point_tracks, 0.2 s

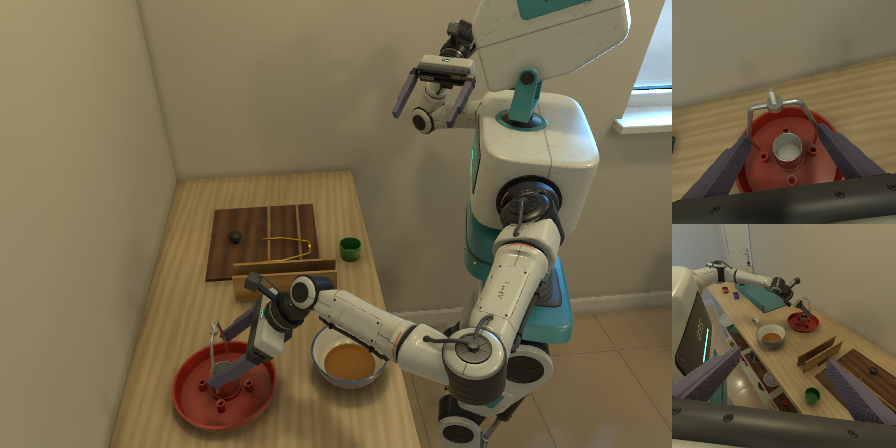R 205 -255 1214, -45 85 -29, -82 -26 50, 128. L -223 261 1009, -70 55 45, 2 -61 79, 101. Base. Camera 930, 0 -79 -61
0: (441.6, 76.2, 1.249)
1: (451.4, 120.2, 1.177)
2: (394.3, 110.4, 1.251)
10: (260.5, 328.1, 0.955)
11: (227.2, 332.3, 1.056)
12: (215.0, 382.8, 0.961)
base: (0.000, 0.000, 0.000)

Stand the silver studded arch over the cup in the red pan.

0: (441.6, 76.2, 1.249)
1: (451.4, 120.2, 1.177)
2: (394.4, 110.3, 1.251)
10: (261.6, 334.3, 0.967)
11: (228.4, 340.1, 1.065)
12: (217.4, 386.2, 0.977)
